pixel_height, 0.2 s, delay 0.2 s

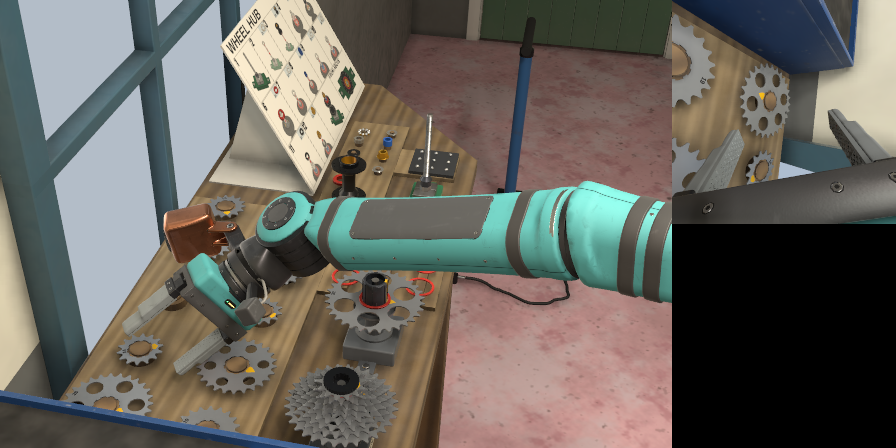R -221 804 896, -78 55 -29, -52 -83 -20, 90. Base. Camera 896, 0 57 82, 100 0 0

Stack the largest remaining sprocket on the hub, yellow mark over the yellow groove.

R141364066497502508500 B500500500
